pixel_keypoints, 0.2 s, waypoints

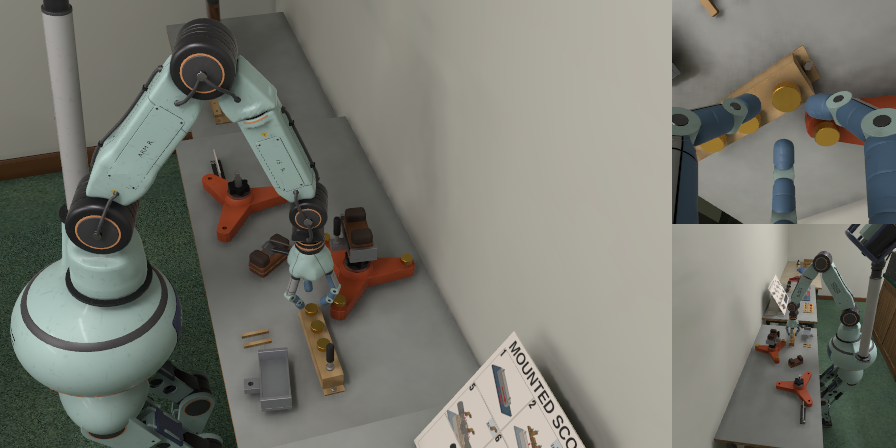R -52 153 1533, -1 74 67, 74 -45 51, 39, tips 0 -28 146, 24 14 147, -24 14 147. Base. Camera 1237, 1 -74 -67

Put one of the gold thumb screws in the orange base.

R473546501t500500500i500500500m500500500
